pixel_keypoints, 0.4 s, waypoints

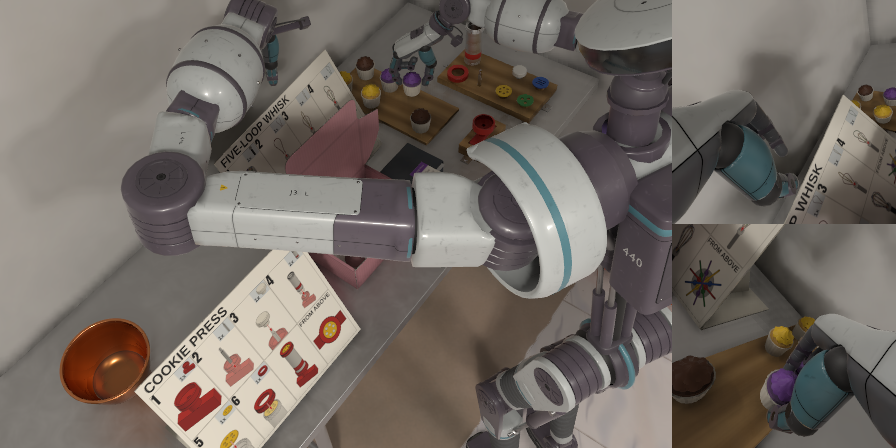R 205 -390 1835, 9 62 78, -98 -6 16, 30, tips 21 22 153, 22 92 154, 9 54 90. L -145 -336 1487, 11 58 81, 28 76 -58, 14, tips 22 -33 153, 23 -82 154, 9 -54 93. Base. Camera 2159, -10 -58 -81

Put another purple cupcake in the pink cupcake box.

R571233446577290450564290448t500504500i500498500m500500499 L422203500435279499431262501t500500500i500500500m500500500 B500500500
